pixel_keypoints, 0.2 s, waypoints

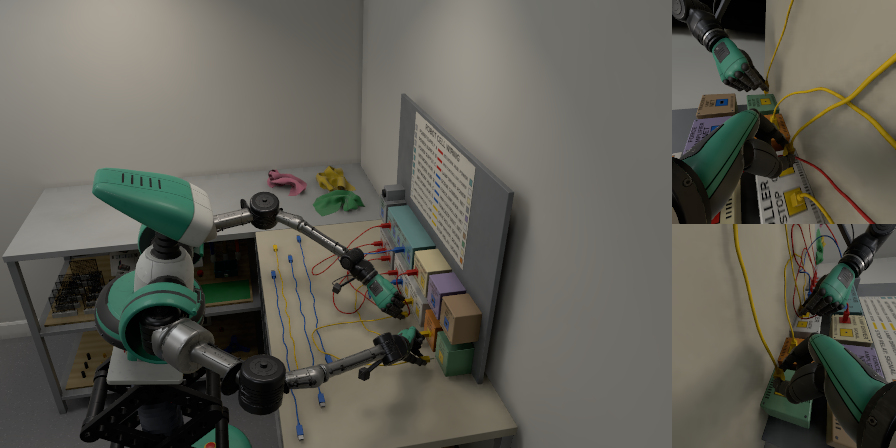R 232 366 1503, 71 54 45, -18 -48 86, 3, tips 15 34 124, 16 60 125, 7 44 64, -10 42 57, -21 42 52. L 196 272 1676, 70 55 45, -19 -47 86, 3, tips 16 -34 125, 16 -60 126, 7 -45 63, -10 -42 57, -21 -41 51. Base. Camera 1091, -1 -88 -48

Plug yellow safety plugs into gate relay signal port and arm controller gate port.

R554669500584701502582696498t501506498i501494498m500500500r500501499l500500499 L537603500562629498563634502t501492498i501509498m500500501r500500500l500500500 B500500500
